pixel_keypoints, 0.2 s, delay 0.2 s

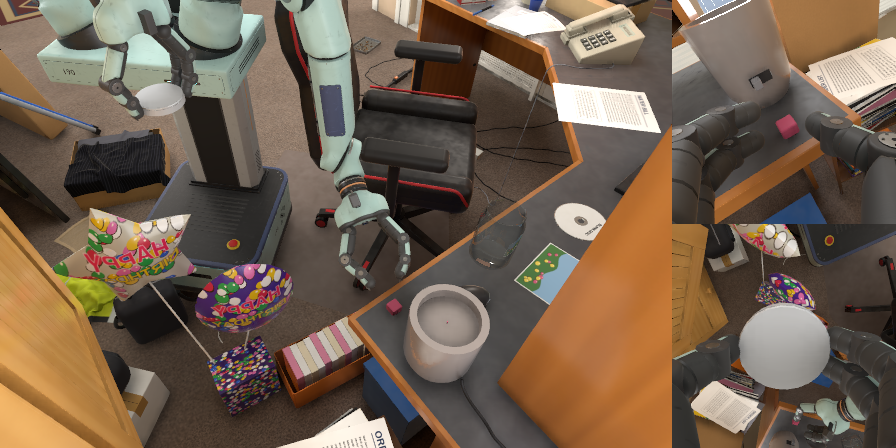R -311 -226 773, 1 66 75, 60 -60 53, 73, tips 0 -49 176, 15 47 178, -15 46 178. L 94 99 875, 30 90 -31, -94 34 6, 40, tips 0 32 176, 15 -31 178, -15 -30 178. Camera 780, -1 -66 -75

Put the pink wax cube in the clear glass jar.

R299205500305322505341292495t500534492i500473495m500473495 L534521497538611497569595497t500500500i500500500m500500500
